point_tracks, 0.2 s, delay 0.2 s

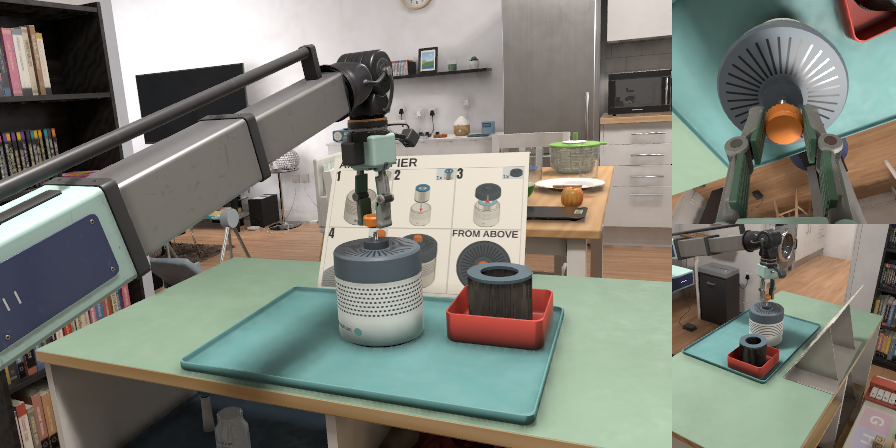R 63 -12 981, 8 97 21, 65 11 -75, 32. Camera 405, -8 -97 -21
0: (368.0, 142.5, 0.956)
1: (362.3, 214.4, 1.000)
2: (384.5, 217.5, 0.961)

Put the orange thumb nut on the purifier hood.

0: (369.1, 147.2, 0.960)
1: (369.9, 219.5, 0.992)
2: (378.6, 220.8, 0.977)
